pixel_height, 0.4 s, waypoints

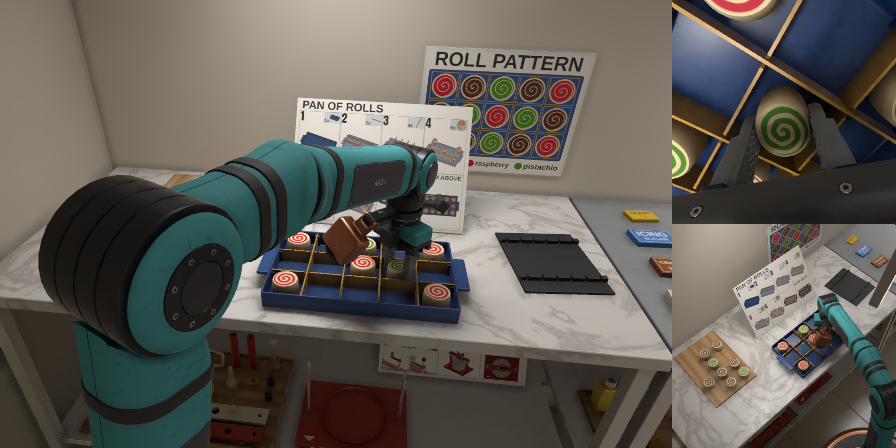R 136 567 757, 0 100 0, 62 0 -78, 42. Base. Camera 599, 1 52 85, 100 -2 0

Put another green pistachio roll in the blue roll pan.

R397269031500501500513 B500500500
